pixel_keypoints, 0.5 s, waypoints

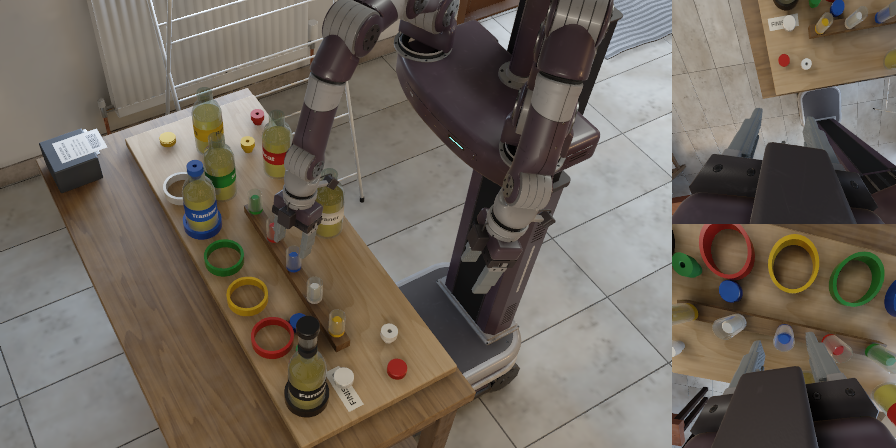R -93 41 1700, -14 73 67, -79 -49 37, 60. L 252 85 1425, -24 64 73, -17 -77 62, 60. Base. Camera 1478, 4 -64 -77

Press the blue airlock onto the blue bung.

R462487522471562522442534521 L664506500632543500644596500 B500500500
